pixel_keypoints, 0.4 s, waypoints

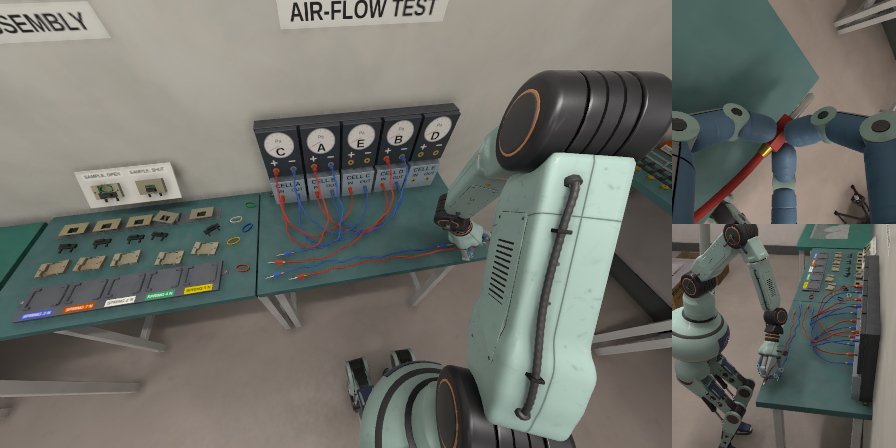R 454 73 743, 63 42 66, 43 52 -74, 10, tips 0 -15 133, 8 4 131, -13 8 133. Base. Head -10 54. Camera 693, 0 -59 -81

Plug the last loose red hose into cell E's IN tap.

R620499495625510503631514516t500506496i498499499m506494495 B500500500 E499499
